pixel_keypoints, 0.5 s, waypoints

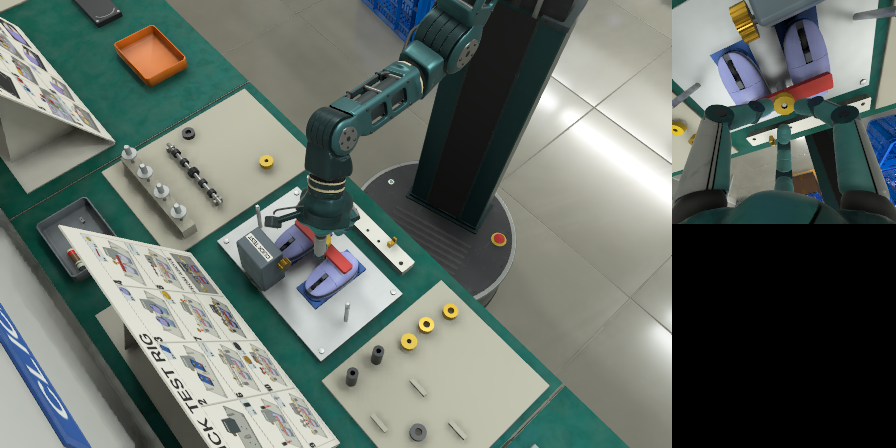R -20 19 1096, -1 42 91, 17 -90 41, 31, tips 0 -23 151, 19 11 151, -22 13 152. Base. Camera 1051, 3 -50 -86

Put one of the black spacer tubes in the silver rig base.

R596528470585598464585555472t500497501i503502501m499501500 B500500500
